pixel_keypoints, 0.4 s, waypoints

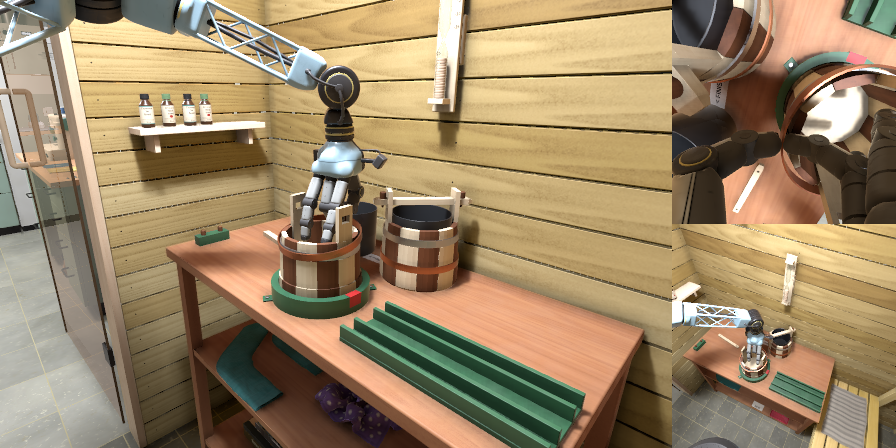R 14 -9 884, 3 94 35, -54 31 -78, 0, tips 0 -15 157, 30 108 170, 0 9 159, -30 94 176. Camera 1191, 0 -95 -31

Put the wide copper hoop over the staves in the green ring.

R504413500510487512500497488t500489501i500510493m500516501r500523487
